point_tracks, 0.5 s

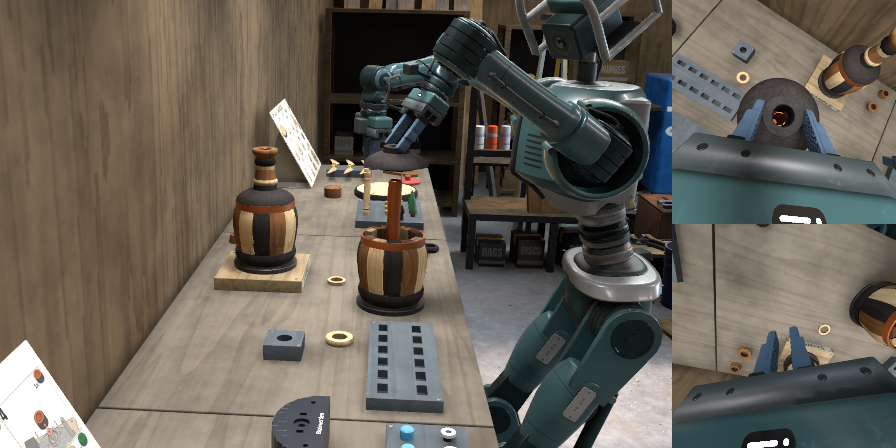R 86 -149 1929, -5 97 26, 44 25 -86, 17. L 127 -167 1614, -59 80 5, -28 -27 92, 54. Base. Camera 634, 2 -96 -27
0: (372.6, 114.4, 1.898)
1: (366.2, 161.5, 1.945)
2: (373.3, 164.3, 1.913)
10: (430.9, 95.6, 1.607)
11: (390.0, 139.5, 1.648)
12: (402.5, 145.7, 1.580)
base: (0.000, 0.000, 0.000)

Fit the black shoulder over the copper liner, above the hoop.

0: (372.6, 114.5, 1.898)
1: (366.2, 161.6, 1.945)
2: (373.4, 164.3, 1.913)
10: (430.8, 100.9, 1.611)
11: (390.8, 145.1, 1.647)
12: (401.8, 150.7, 1.587)
